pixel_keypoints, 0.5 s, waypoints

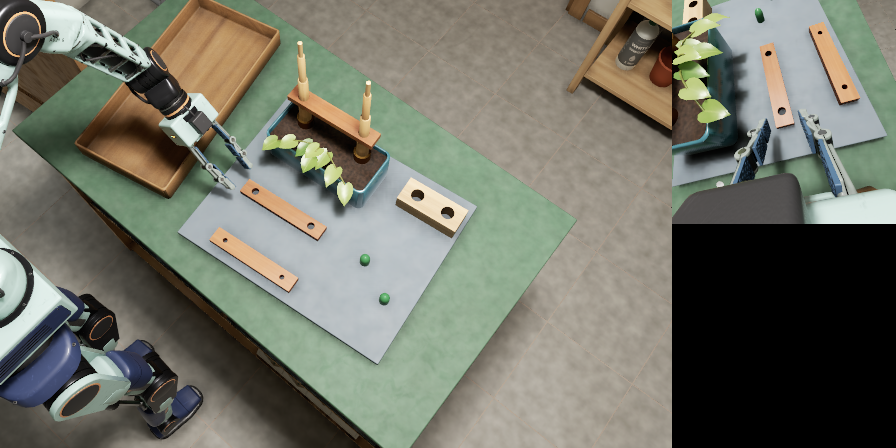R -219 -115 1333, 51 63 59, -56 76 -32, 48. Base. Camera 1276, 0 -38 -93

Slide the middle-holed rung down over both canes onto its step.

R385390524428428523410463523
